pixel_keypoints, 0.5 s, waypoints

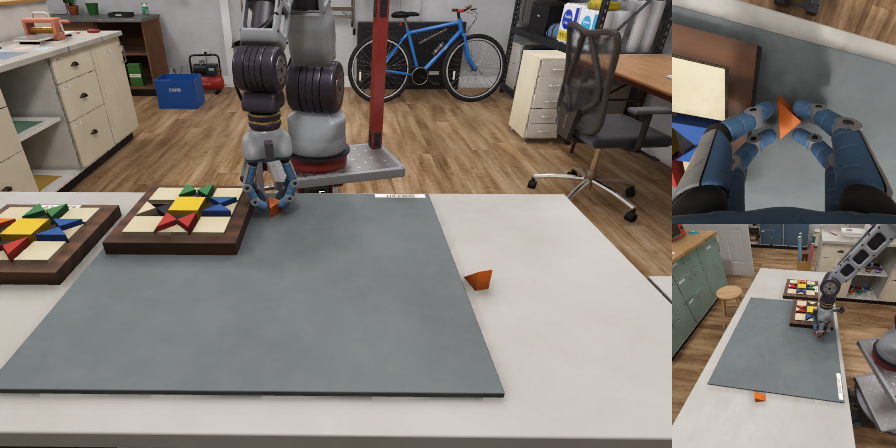R -130 -50 888, 0 87 50, 97 -12 20, 20, tips 18 -18 146, 18 18 147, -18 18 146, -18 -18 146. Camera 443, 0 -86 -50

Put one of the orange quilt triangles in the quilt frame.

R430377502427464502443462500t500504500i500495500m500496500r500504500
